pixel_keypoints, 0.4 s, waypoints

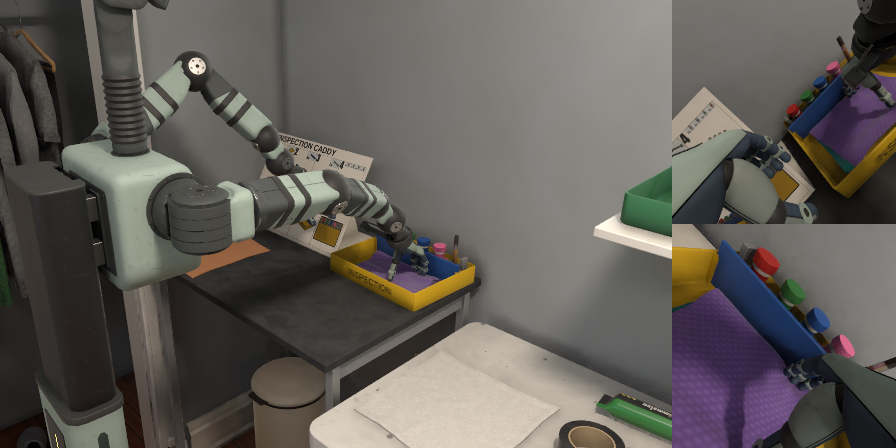R 176 129 1626, -11 92 38, 76 -17 63, 81, tips 12 -10 103, 18 89 104, 3 90 105, -11 90 103. L -34 -15 1645, 12 94 33, -76 30 -58, 49, tips 12 -9 104, 17 -70 106, 3 -71 105, -11 -71 102. Base. Camera 757, 0 -93 -38

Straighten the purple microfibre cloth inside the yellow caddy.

R573505498552576498579563498t500500500m500499501r500500500 L480424500475497499497483501t500499500i500500500m500500500r500501500
